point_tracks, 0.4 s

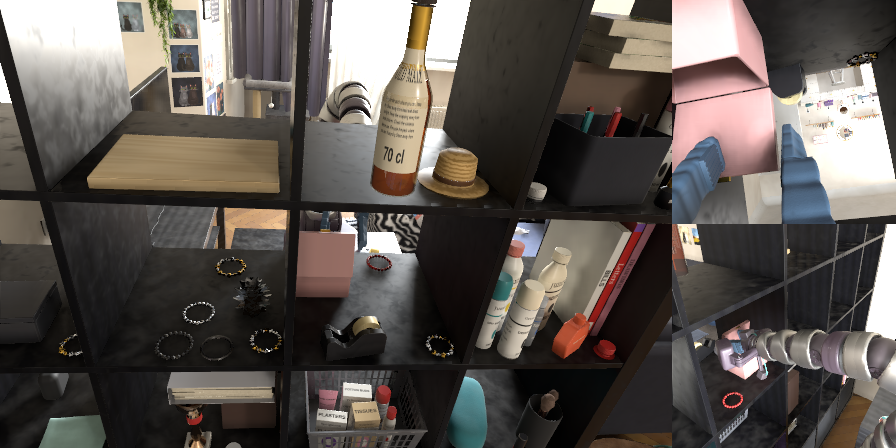R 49 39 978, -1 79 -62, 100 7 6, 66. Camera 660, 9 -86 -51
0: (356.3, 199.5, 1.051)
1: (337.8, 239.3, 0.975)
2: (376.6, 241.7, 0.980)

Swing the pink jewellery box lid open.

0: (357.2, 204.0, 1.042)
1: (339.2, 244.2, 0.963)
2: (378.5, 246.4, 0.969)
